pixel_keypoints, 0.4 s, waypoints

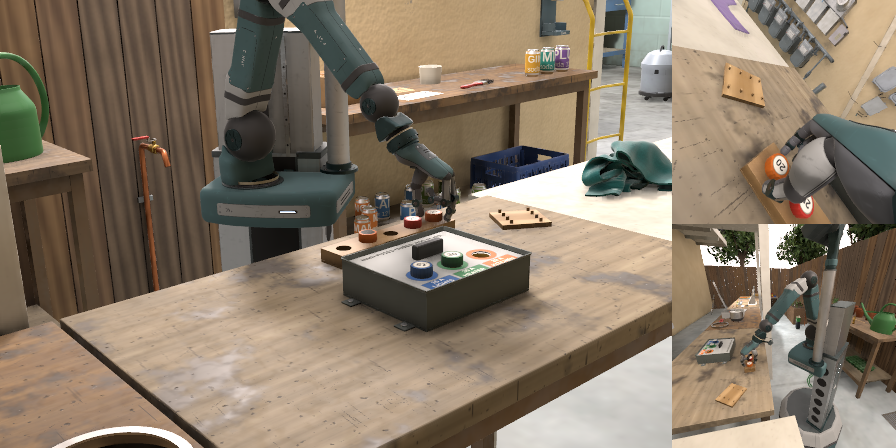R 191 -23 1600, 2 96 28, 82 14 -55, 27, tips 15 17 125, 15 76 125, 6 43 74. Base. Camera 511, -3 -95 -30

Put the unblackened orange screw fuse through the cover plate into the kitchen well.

R597391500588479498605483502t500508500i500492500m500500500
